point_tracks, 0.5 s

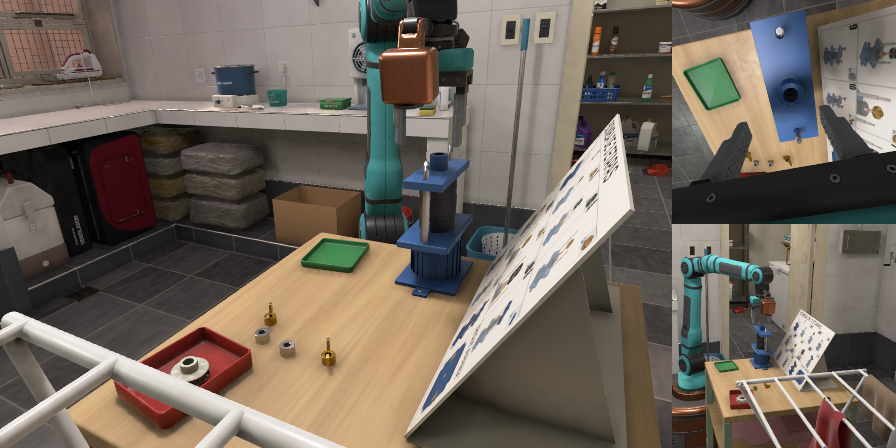R 137 -130 678, 4 93 36, 89 12 -43, 74. Camera 1170, -5 -93 -36
0: (429.6, 49.4, 0.635)
1: (397.1, 134.4, 0.698)
2: (459.0, 137.0, 0.658)

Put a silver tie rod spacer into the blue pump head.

0: (349.1, 85.1, 0.582)
1: (330.0, 175.6, 0.634)
2: (374.6, 176.8, 0.618)
